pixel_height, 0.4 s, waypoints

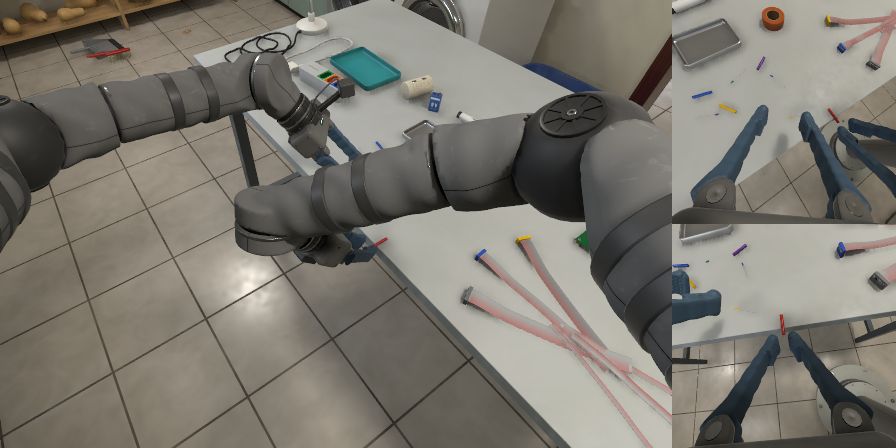R 42 564 405, 52 77 37, 58 0 -81, 14. L 43 518 542, 64 77 -5, -8 0 -100, 50. Camera 584, -1 77 63, 100 1 0

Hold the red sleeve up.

R368249001500500500500
